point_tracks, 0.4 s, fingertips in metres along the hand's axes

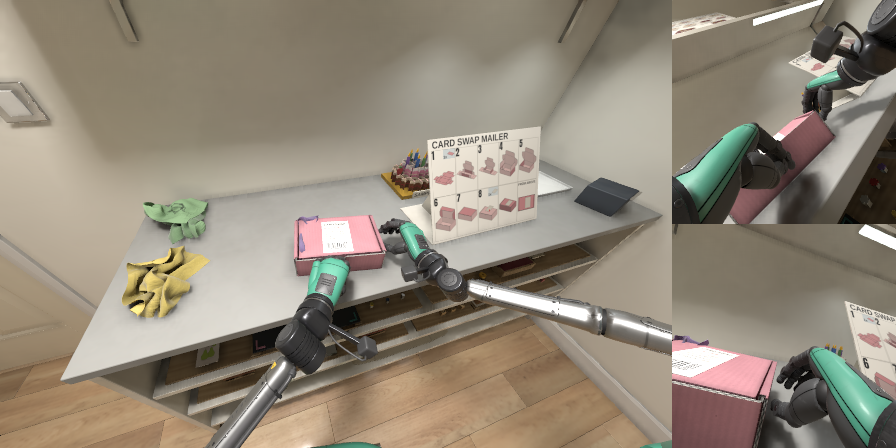R 135 38 636, -51 9 86, 7 -99 15, 23, tips 15 28 125, 22 65 125, 4 65 126, -13 66 121, -27 68 109. L 16 122 551, 17 14 98, -23 97 -10, 0, tips 16 -55 119, 23 -48 124, 6 -49 124, -13 -51 121, -28 -53 109. Base. Head -6 33. Camera 492, 1 -75 -66
0: (417.9, 234.6, 0.534)
1: (382.6, 244.1, 0.633)
2: (383.2, 229.1, 0.640)
3 thumb: (0.015, 0.028, 0.125)
4 index: (0.022, 0.065, 0.125)
5 middle: (0.004, 0.065, 0.126)
6 ring: (-0.013, 0.066, 0.121)
7 little: (-0.027, 0.068, 0.109)
10: (333.1, 277.4, 0.434)
11: (340.8, 276.9, 0.550)
12: (342.7, 268.8, 0.552)
13 thumb: (0.016, -0.055, 0.119)
14 index: (0.023, -0.048, 0.124)
15 middle: (0.006, -0.049, 0.124)
16 ring: (-0.013, -0.051, 0.121)
17 little: (-0.028, -0.053, 0.109)
base: (0.000, 0.000, 0.000)
head: (-0.102, 0.579)

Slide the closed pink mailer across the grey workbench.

0: (414.4, 232.7, 0.538)
1: (379.8, 242.5, 0.638)
2: (380.5, 227.4, 0.644)
4 index: (0.022, 0.066, 0.125)
10: (329.5, 274.3, 0.438)
11: (337.9, 274.5, 0.554)
12: (339.7, 266.5, 0.556)
13 thumb: (0.020, -0.079, 0.102)
14 index: (0.019, -0.029, 0.114)
15 middle: (0.005, -0.039, 0.118)
head: (-0.099, 0.579)
